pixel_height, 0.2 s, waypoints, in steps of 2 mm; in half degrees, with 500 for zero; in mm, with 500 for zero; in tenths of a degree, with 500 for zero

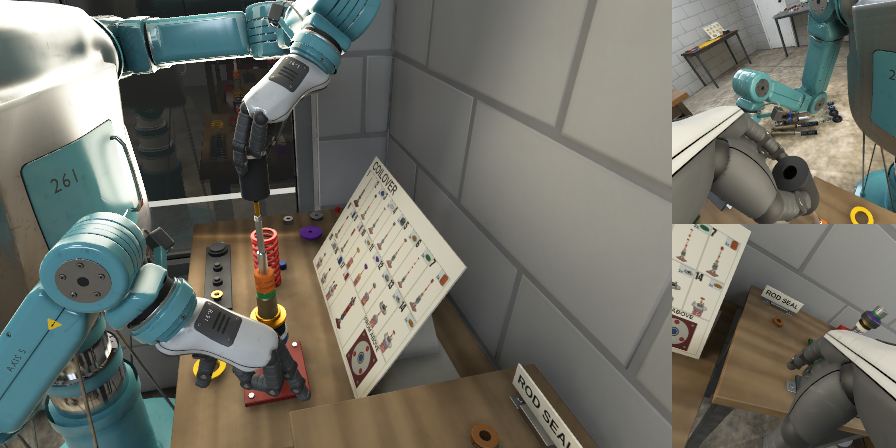R -95 409 328, 2 99 14, 99 0 -16, 72, tips 15 -12 123, 16 105 124, 6 44 74. L -109 218 531, -34 93 14, 38 0 93, 20, tips 15 -22 124, 16 -70 125, 6 -44 63. Base. Camera 1329, 0 51 86, 100 0 0

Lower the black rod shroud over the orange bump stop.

R252386460500500500499t500500500i500500500m500500500 L256187535500499501485t502480495i502518495m500500500 B500500500
